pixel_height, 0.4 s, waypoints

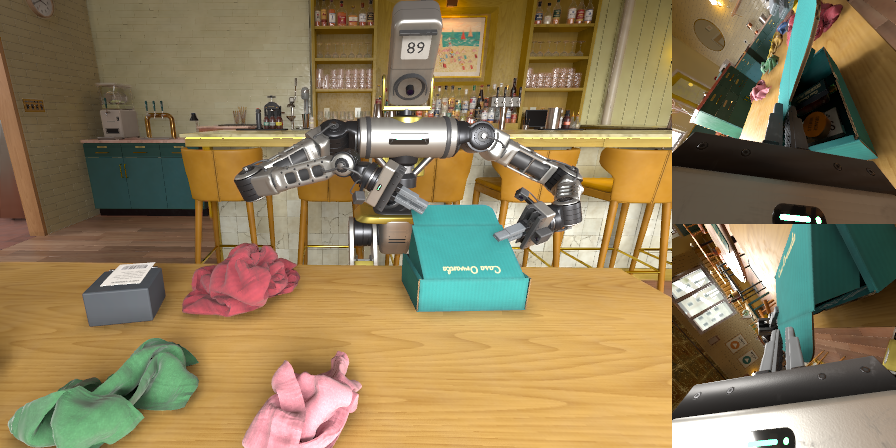R 201 202 828, 85 46 -25, -37 86 35, 7. L 377 269 792, -92 21 -34, 0 85 53, 5. Base. Camera 402, 0 28 96, 100 0 0

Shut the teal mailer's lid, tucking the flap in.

R442198216472484553502 L498237133500500501495
